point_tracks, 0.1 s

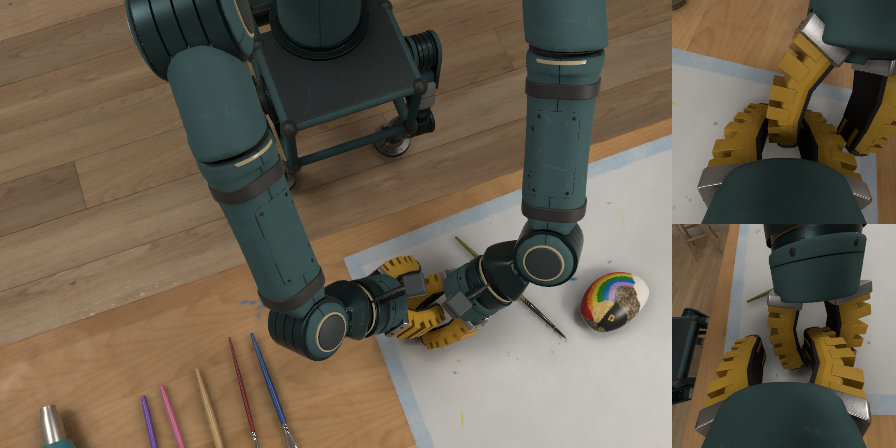R 107 90 890, 71 -9 70, 42 85 -31, 45. L 117 125 897, -64 50 58, -42 -86 28, 25. Camera 911, 0 -31 -95
0: (354.2, 309.0, 0.806)
1: (406.3, 270.2, 0.900)
2: (429.3, 314.5, 0.880)
10: (496.2, 277.4, 0.827)
11: (417.0, 303.5, 0.904)
12: (432.6, 334.4, 0.891)

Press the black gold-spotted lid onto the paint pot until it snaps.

0: (354.3, 311.4, 0.817)
1: (404.8, 271.6, 0.911)
2: (426.8, 314.7, 0.894)
10: (496.2, 278.5, 0.828)
11: (417.5, 305.2, 0.904)
12: (432.2, 334.5, 0.892)
